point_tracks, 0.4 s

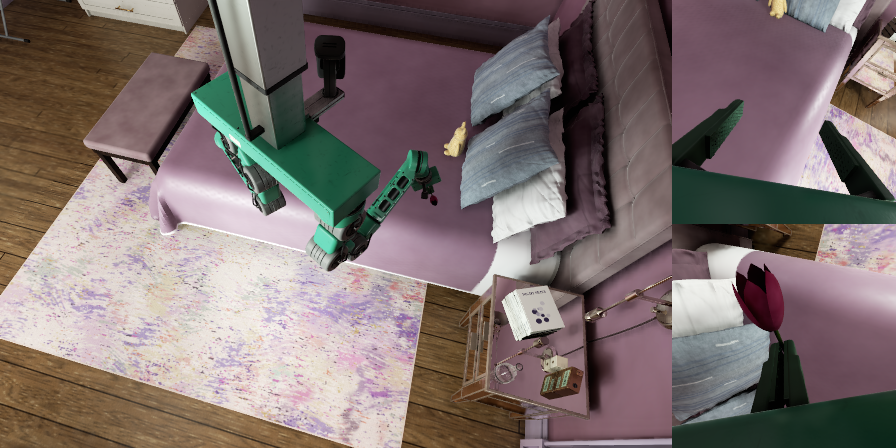R 391 -132 1605, 42 38 83, -89 35 29, 4. L -269 -312 1786, 81 20 55, 9 88 -46, 104. Base. Camera 1648, 0 -50 -87
0: (423.5, 177.1, 1.506)
1: (432.9, 189.9, 1.601)
2: (427.4, 192.0, 1.608)
10: (251.9, 146.8, 1.720)
11: (276.6, 165.9, 1.758)
12: (275.9, 144.2, 1.815)
base: (0.000, 0.000, 0.000)

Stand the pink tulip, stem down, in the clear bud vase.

0: (447.3, 180.7, 1.442)
1: (460.0, 195.7, 1.524)
2: (454.4, 199.3, 1.530)
10: (251.9, 146.8, 1.720)
11: (276.6, 165.9, 1.757)
12: (275.9, 144.2, 1.815)
